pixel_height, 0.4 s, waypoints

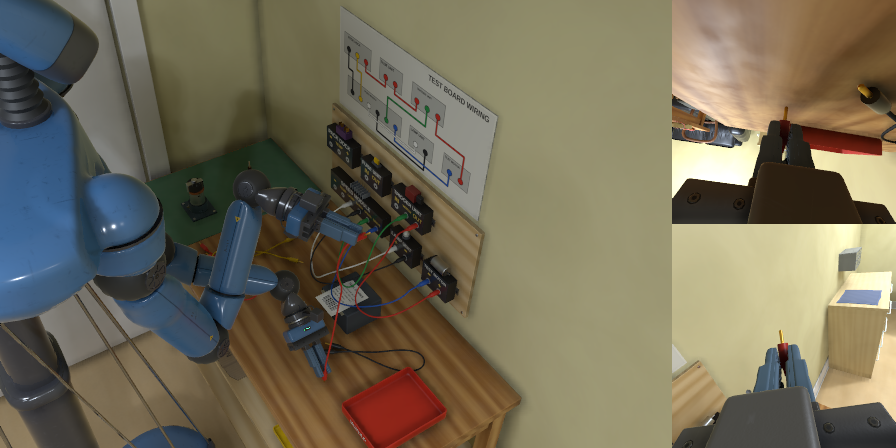R 36 928 975, 90 17 -41, -41 0 -91, 10. L -28 1400 996, 42 64 -64, 84 0 54, 10. Base. Camera 1437, 0 68 73, 100 0 0

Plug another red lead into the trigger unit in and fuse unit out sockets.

R352233509500500500490 L320335144510512506490 B500500500
